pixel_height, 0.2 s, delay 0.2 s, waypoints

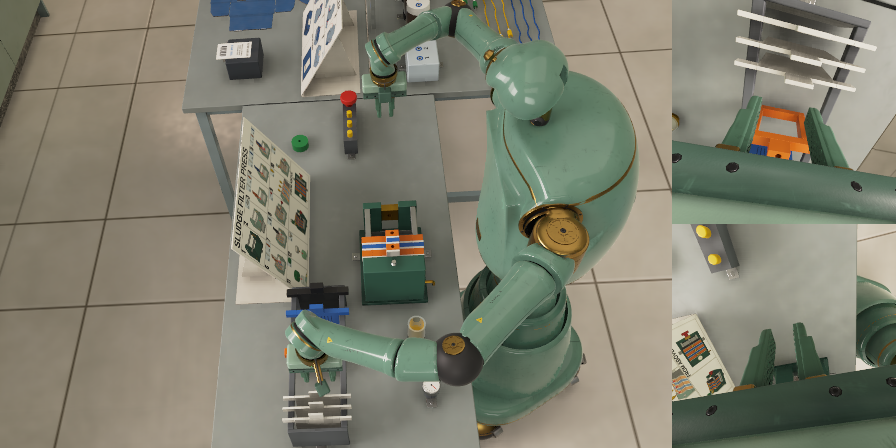R 33 1345 1315, 1 100 1, 100 -1 2, 20. L -140 1411 599, 0 100 1, -100 0 -1, 46. Base. Camera 1584, -6 81 58, 100 7 0

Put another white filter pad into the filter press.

R384111240 L314383171499499501500 B500500500
